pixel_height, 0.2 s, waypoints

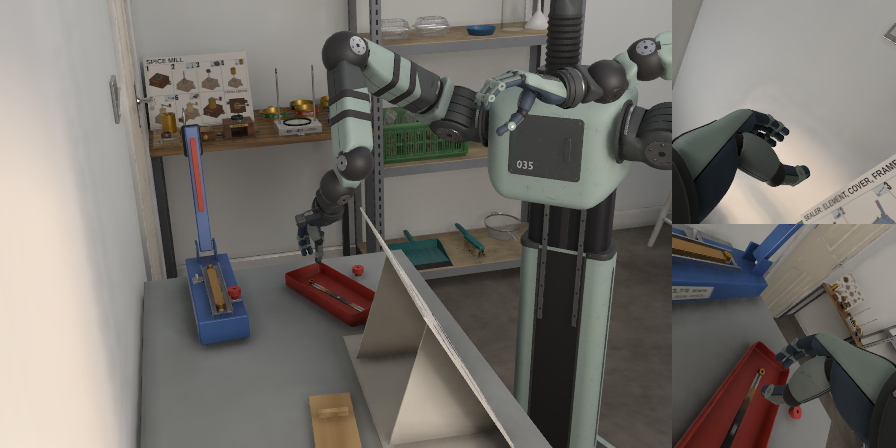R -75 663 1484, -1 100 -1, -49 0 87, 36, tips 13 15 105, 20 63 105, 5 63 105, -8 33 55. L 235 303 1188, -73 64 -24, 60 77 20, 49, tips 12 -8 104, 17 -70 105, 4 -70 105, -11 -71 102. Base. Camera 755, -1 37 93, 100 4 0

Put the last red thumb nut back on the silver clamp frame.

R330248088500508499501t500500500i500500500m500500500r500500500 L491115452500500500501t500500500i500500500m500500500r500500500 B500500500
